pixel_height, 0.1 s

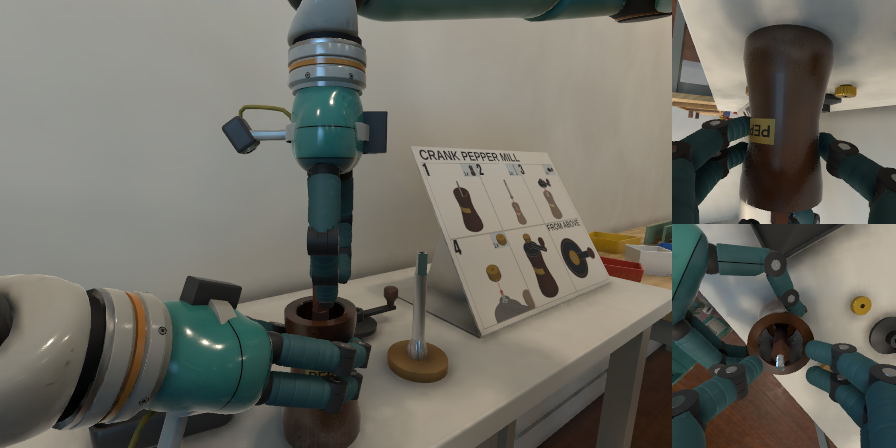R -6 89 263, 0 100 1, 4 -1 100, 33, tips 0 -26 145, 12 25 146, -12 25 146. L -17 154 258, 57 41 71, -78 1 62, 47, tips 0 32 145, 12 -31 146, -12 -33 146. Base. Camera 229, 0 17 99, 100 0 0

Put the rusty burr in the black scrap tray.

R328283132500500500501t500500500i500500500m500500500 L315348075501500500485t500470490i500526492m500527491 B500500500
